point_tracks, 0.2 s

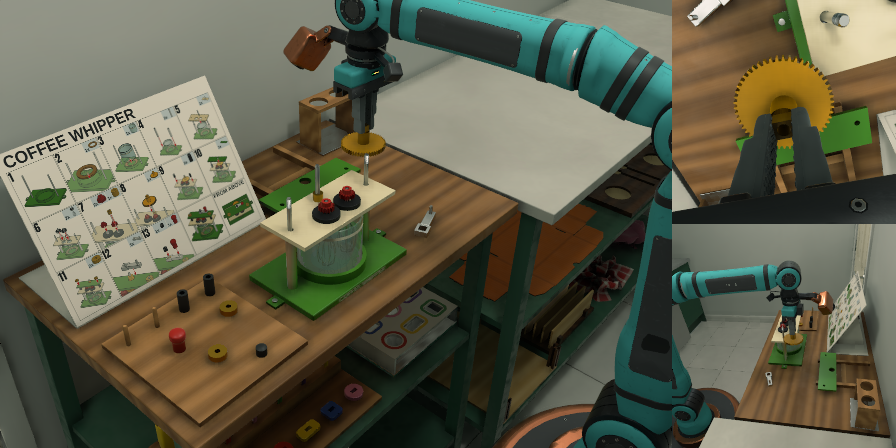R 51 -181 1356, 0 82 58, -72 40 -57, 13. Base. Camera 847, 0 -82 -58
0: (364.5, 60.5, 1.287)
1: (369.2, 119.9, 1.365)
2: (356.5, 125.9, 1.347)
base: (0.000, 0.000, 0.000)

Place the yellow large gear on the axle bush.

0: (348.6, 45.9, 1.226)
1: (353.3, 109.6, 1.303)
2: (342.5, 114.6, 1.288)
